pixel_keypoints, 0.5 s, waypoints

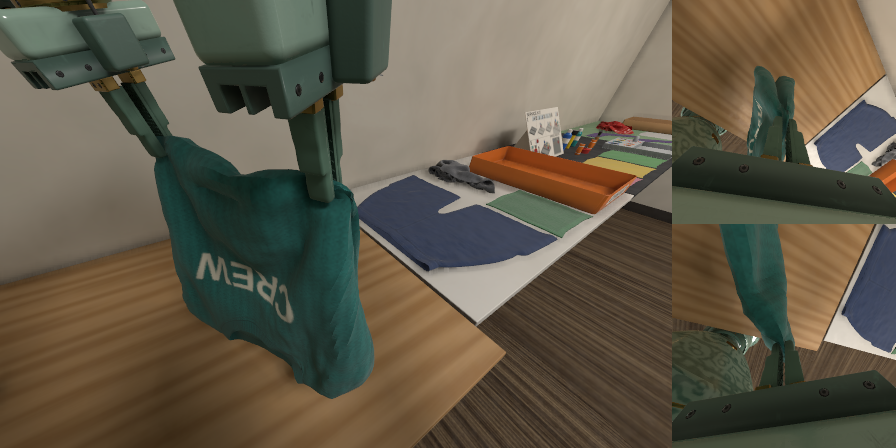R -9 -36 194, 9 71 70, 44 -66 61, 5. L -213 -98 278, 10 71 70, 44 -66 61, 7. Base. Head 0 34. Camera 476, 0 -83 -56

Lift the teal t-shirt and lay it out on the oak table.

R511123425512451469518430461 L193157297316387367298403366 B500500500
